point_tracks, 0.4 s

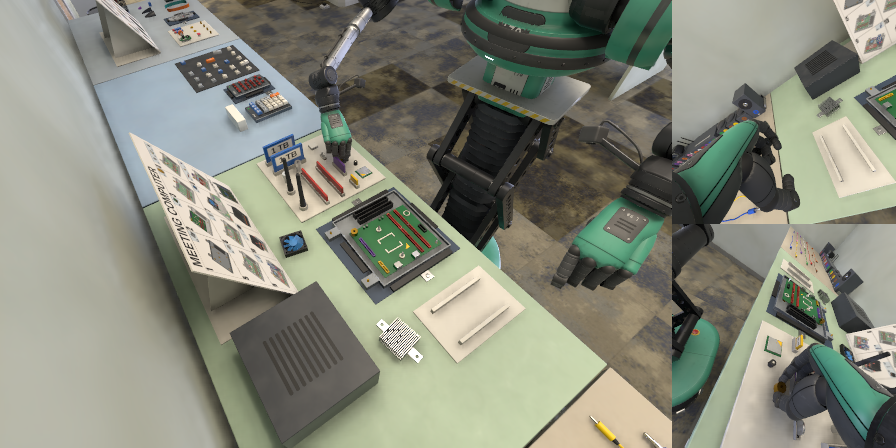R 20 -202 1027, 4 61 79, 32 74 -59, 4, tips 14 33 124, 16 61 125, 6 44 68, -10 40 60, -21 39 54. L 361 74 540, 4 61 79, 74 -55 39, 24, tips 17 -20 107, 16 -74 108, 6 -44 74, -10 -40 66, -21 -39 59. Base. Camera 703, -5 -61 -79
0: (340.6, 121.2, 0.933)
1: (340.5, 152.8, 1.034)
2: (343.2, 157.9, 1.020)
3: (0.014, 0.033, 0.124)
4: (0.016, 0.061, 0.125)
5: (0.006, 0.044, 0.068)
6: (-0.010, 0.040, 0.060)
7: (-0.021, 0.039, 0.054)
10: (610.1, 223.3, 0.445)
11: (571.8, 261.8, 0.549)
12: (558.2, 279.0, 0.531)
13: (0.017, -0.020, 0.107)
14: (0.016, -0.074, 0.108)
15: (0.006, -0.044, 0.074)
16: (-0.010, -0.040, 0.066)
17: (-0.021, -0.039, 0.059)
base: (0.000, 0.000, 0.000)

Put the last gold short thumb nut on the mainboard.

0: (344.3, 113.8, 0.897)
1: (344.0, 147.8, 0.997)
2: (346.5, 152.0, 0.986)
3: (0.016, 0.041, 0.122)
4: (0.016, 0.053, 0.123)
5: (0.006, 0.044, 0.063)
6: (-0.010, 0.041, 0.057)
7: (-0.021, 0.041, 0.052)
13: (0.017, -0.019, 0.107)
